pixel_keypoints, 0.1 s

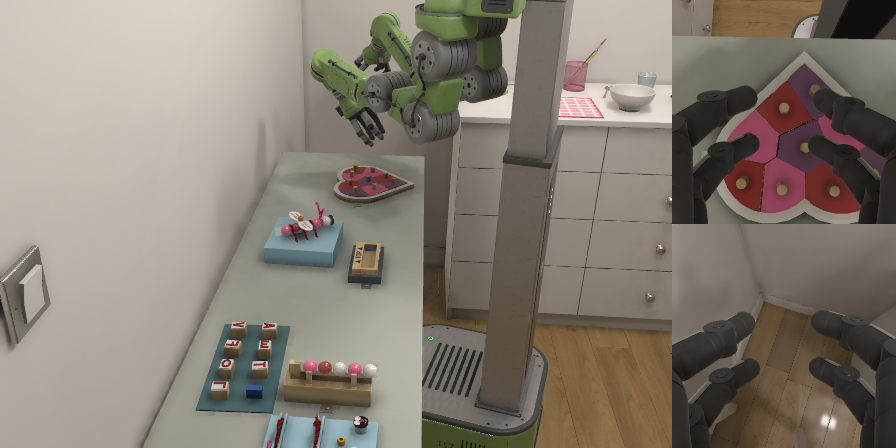R 118 -516 2529, -15 40 90, 97 -11 21, 35, tips 18 -26 146, 18 26 146, -18 26 147, -18 -26 147. L 116 -258 2162, 58 75 31, -12 46 -88, 35, tips 18 26 146, 18 -26 147, -18 -25 146, -18 26 146. Base. Camera 899, -1 -89 -45

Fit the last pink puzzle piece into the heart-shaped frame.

R540243500526275501539274500t500500500i500500500m500500500r500500500 L524309495548363492549352496t500500500i500500500m500500500r500500500 B500500500
